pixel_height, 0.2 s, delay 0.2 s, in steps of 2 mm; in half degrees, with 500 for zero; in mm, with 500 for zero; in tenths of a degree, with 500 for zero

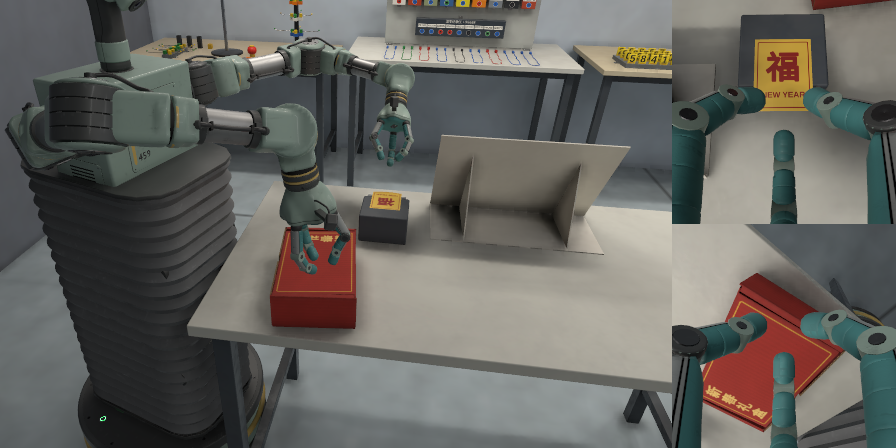R -25 510 751, 17 98 -1, -98 17 3, 30, tips 0 -23 147, 20 11 146, -20 12 146. L 148 526 1253, -12 69 -71, -91 -36 -19, 34, tips 0 25 147, 21 -12 147, -21 -12 146. Base. Camera 1469, 1 50 86, 100 -1 0

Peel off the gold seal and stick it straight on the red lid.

R318258480500500500501t500500500i500500500m500500500 L389165459500500500501t500500499i500500500m501500500 B500500500
